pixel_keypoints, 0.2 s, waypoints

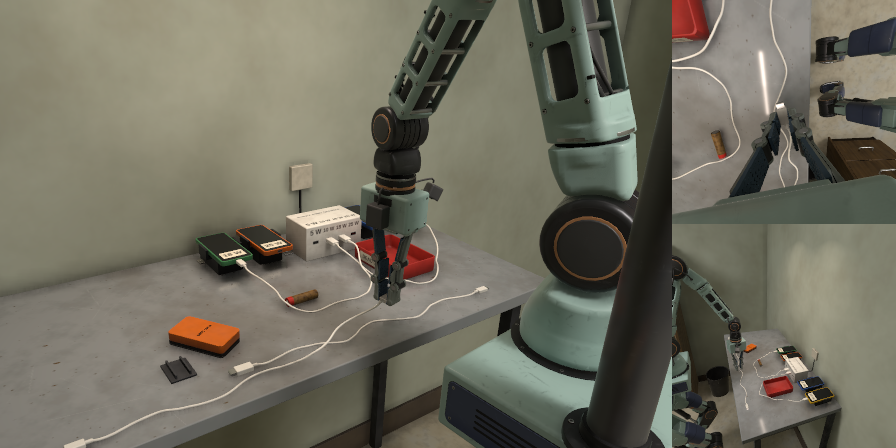R 88 113 948, -3 93 37, 73 28 -63, 15. Base. Camera 1316, 3 -93 -36

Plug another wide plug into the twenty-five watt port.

R553476525543569517553574530 B500500500
